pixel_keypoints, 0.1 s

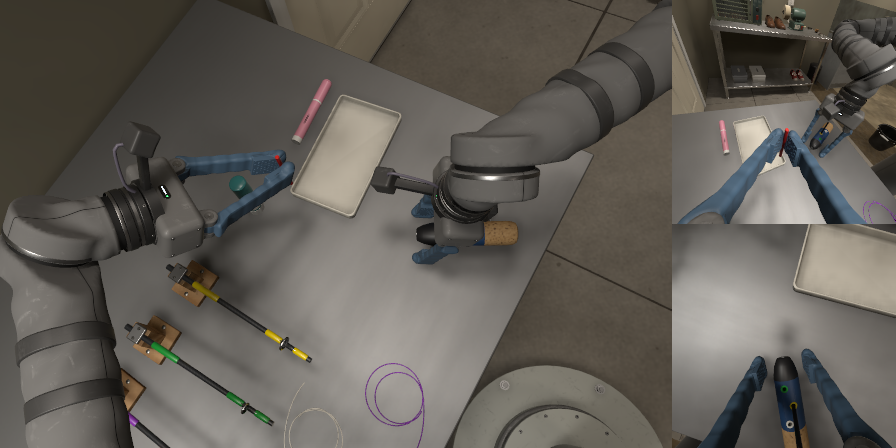R 128 14 738, -10 28 95, 2 -96 29, 52. L -67 -65 607, 80 -33 50, 55 74 -38, 3. Camera 1579, -15 -34 -93

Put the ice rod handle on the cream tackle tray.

R614473500588528508587496492 L347464500447425501439408499
